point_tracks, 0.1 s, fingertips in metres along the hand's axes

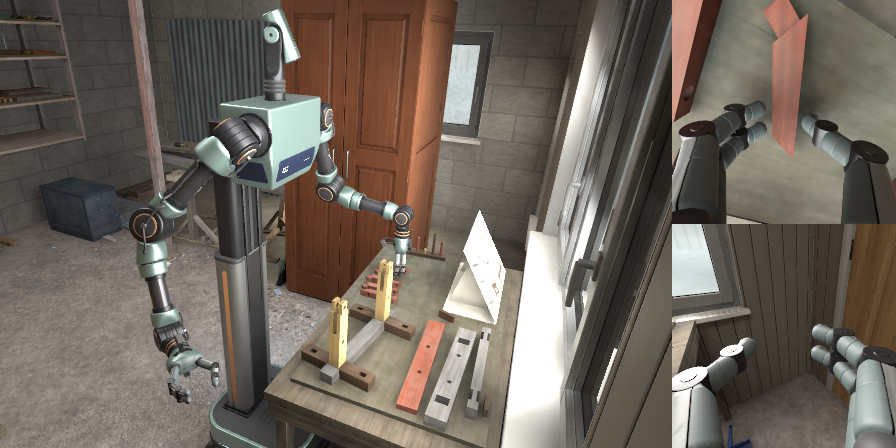R -328 397 1050, 60 35 -72, -80 23 -56, 54, tips 0 -36 146, 12 35 147, -12 35 147. L 256 183 1783, -3 92 40, 4 -40 92, 34, tips 0 26 146, 12 -25 147, -12 -25 147. Base. Camera 915, 3 -92 -40
0: (182.4, 358.4, 1.136)
1: (214.1, 380.4, 1.070)
2: (184.5, 393.8, 1.029)
3 thumb: (0.000, -0.036, 0.146)
4 index: (0.012, 0.035, 0.147)
5 middle: (-0.012, 0.035, 0.147)
10: (400.0, 241.2, 1.735)
11: (396.7, 264.2, 1.808)
12: (397.9, 270.7, 1.758)
13 thumb: (0.000, 0.026, 0.146)
14 index: (0.012, -0.025, 0.147)
15 middle: (-0.012, -0.025, 0.147)
base: (0.000, 0.000, 0.000)

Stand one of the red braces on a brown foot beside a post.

0: (182.5, 358.3, 1.136)
1: (214.2, 380.3, 1.070)
2: (184.5, 393.7, 1.029)
5 middle: (-0.012, 0.036, 0.147)
10: (399.8, 241.9, 1.736)
11: (396.7, 265.5, 1.804)
12: (397.7, 270.8, 1.764)
13 thumb: (0.000, 0.020, 0.146)
14 index: (0.012, -0.020, 0.147)
15 middle: (-0.012, -0.019, 0.147)
